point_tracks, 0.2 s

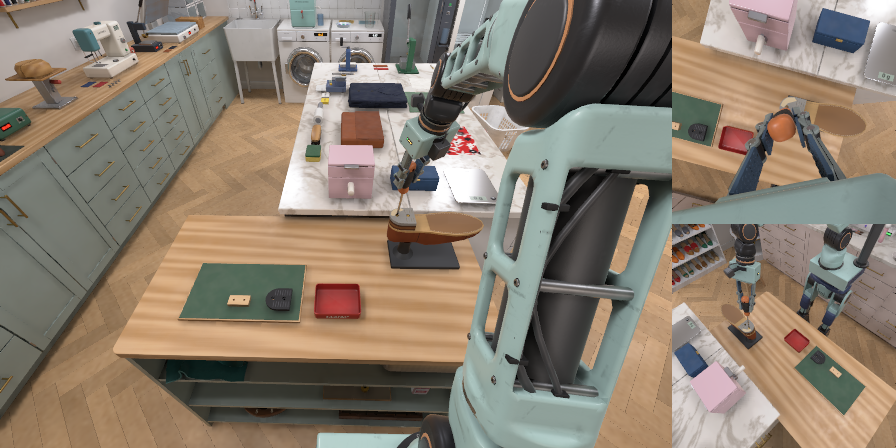R 178 -116 741, -7 45 89, 88 -39 27, 31. Base. Camera 765, 0 -72 -69
0: (422.2, 143.6, 0.634)
1: (397.6, 180.2, 0.734)
2: (414.4, 173.0, 0.747)
base: (0.000, 0.000, 0.000)

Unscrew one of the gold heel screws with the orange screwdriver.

0: (425.7, 142.1, 0.643)
1: (404.9, 179.8, 0.740)
2: (408.3, 175.0, 0.750)
